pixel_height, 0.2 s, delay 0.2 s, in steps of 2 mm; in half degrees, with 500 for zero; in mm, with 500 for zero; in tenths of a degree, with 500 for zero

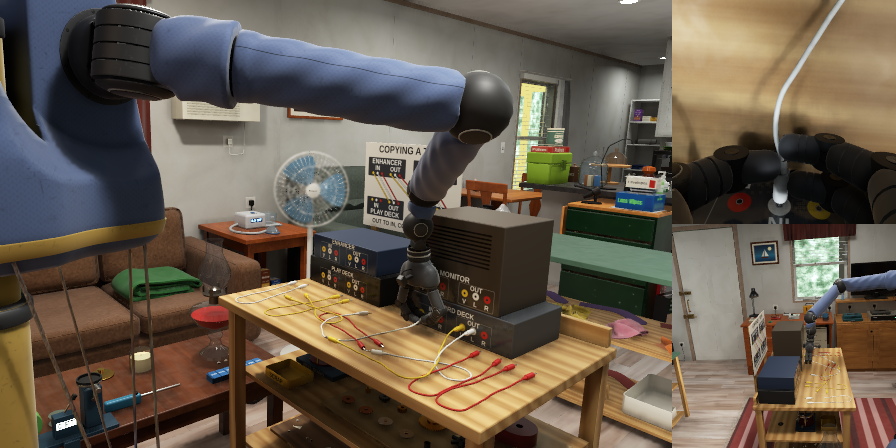R 240 494 1318, 10 99 8, -66 1 75, 0, tips 0 -14 157, 15 5 159, -15 13 159. Base. Camera 1319, 1 18 98, 100 -3 0

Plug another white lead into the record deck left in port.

R422320413500500500500t500512494i500491495m500490496 B500500500
